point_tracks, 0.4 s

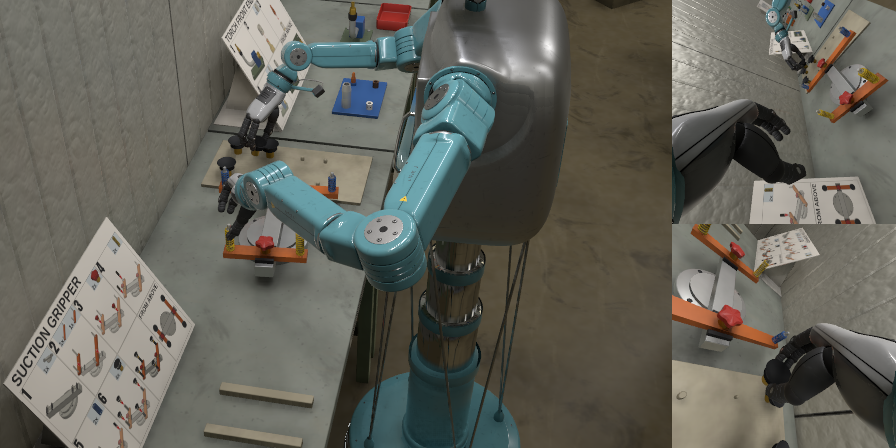R -188 -199 2143, -20 74 64, -64 39 -66, 34, tips 15 21 124, 24 70 125, 6 70 125. L -199 -7 1669, -43 67 61, 19 73 -66, 52, tips 16 -13 125, 24 -80 125, 6 -80 125. Base. Camera 2167, 1 -78 -63
0: (264.0, 98.0, 2.066)
1: (264.2, 136.2, 2.160)
2: (248.5, 143.6, 2.125)
3: (0.015, 0.021, 0.124)
4: (0.024, 0.070, 0.125)
5: (0.006, 0.070, 0.125)
10: (252.3, 174.1, 1.595)
11: (230.3, 233.3, 1.645)
12: (226.0, 205.3, 1.692)
13: (0.016, -0.013, 0.125)
14: (0.024, -0.080, 0.125)
15: (0.006, -0.080, 0.125)
base: (0.000, 0.000, 0.000)

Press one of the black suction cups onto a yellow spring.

0: (263.7, 91.4, 1.977)
1: (255.0, 133.1, 2.061)
2: (243.6, 137.0, 2.033)
3: (0.016, 0.032, 0.122)
4: (0.023, 0.065, 0.124)
5: (0.006, 0.064, 0.123)
10: (252.2, 174.2, 1.595)
11: (230.3, 233.5, 1.645)
12: (225.9, 205.4, 1.692)
13: (0.015, -0.014, 0.125)
14: (0.024, -0.081, 0.125)
